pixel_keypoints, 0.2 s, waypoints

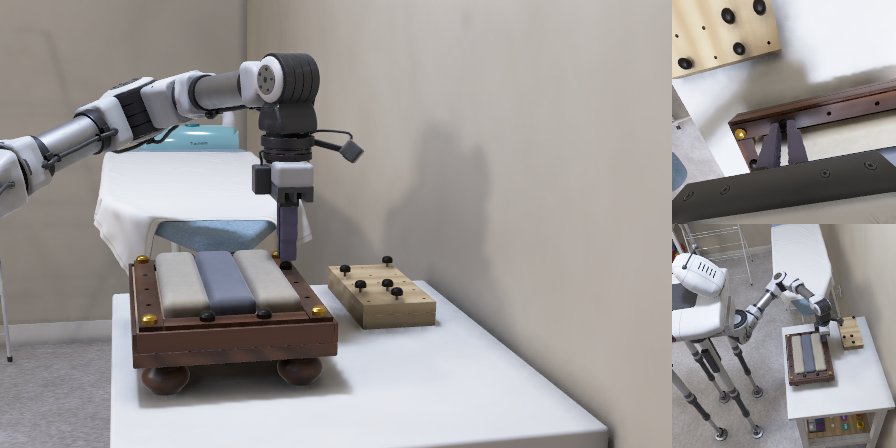R -65 34 1167, -2 98 20, 24 20 -95, 10. Base. Camera 384, 2 -98 -20

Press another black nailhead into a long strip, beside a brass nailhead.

R451403500448534498452540502
